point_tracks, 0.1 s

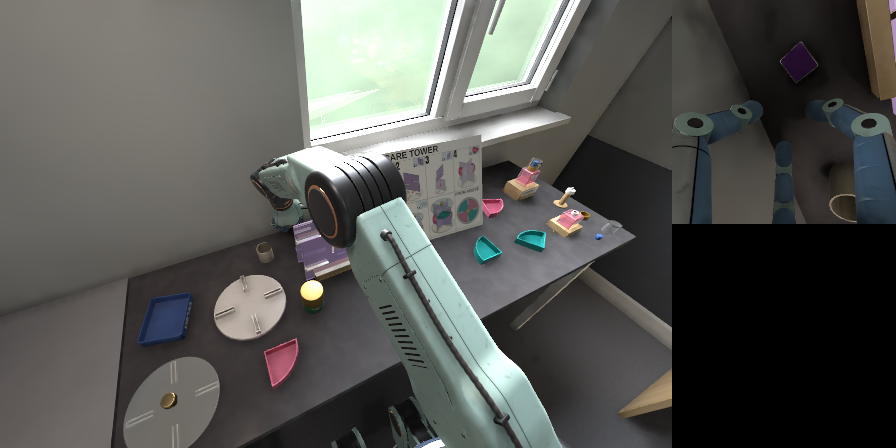R -130 11 858, 9 47 88, -44 81 -39, 46, tips 0 -31 147, 27 16 147, -27 15 147. Base. Camera 669, 0 -71 -71
0: (284.6, 206.9, 0.752)
1: (299.3, 218.3, 0.870)
2: (288.9, 235.1, 0.845)
3: (0.000, -0.031, 0.147)
4: (0.027, 0.016, 0.147)
5: (-0.027, 0.015, 0.147)
base: (0.000, 0.000, 0.000)

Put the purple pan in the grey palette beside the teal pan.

0: (288.4, 209.8, 0.767)
1: (302.6, 220.0, 0.885)
2: (293.8, 237.2, 0.860)
4: (0.026, 0.015, 0.147)
